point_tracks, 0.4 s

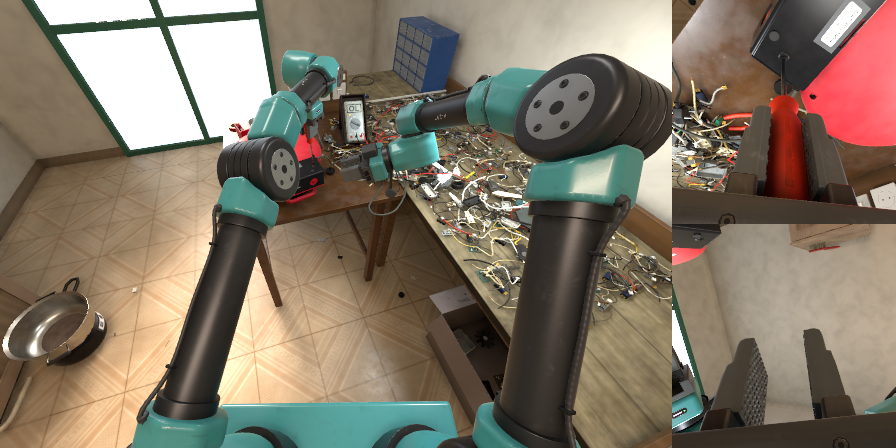R 29 -142 737, -92 20 34, -8 75 -66, 29. L -86 -293 874, 3 56 83, -80 -48 36, 21. Camera 739, 0 -66 -75
0: (390.6, 156.9, 0.697)
1: (346.4, 163.7, 0.753)
2: (345.4, 175.3, 0.721)
10: (302.7, 94.0, 0.774)
11: (302.7, 127.5, 0.881)
12: (312.7, 132.3, 0.866)

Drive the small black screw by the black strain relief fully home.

0: (390.5, 156.9, 0.697)
1: (346.4, 163.8, 0.754)
2: (345.4, 175.3, 0.721)
10: (303.0, 99.5, 0.789)
11: (306.9, 132.4, 0.894)
12: (308.6, 136.2, 0.883)
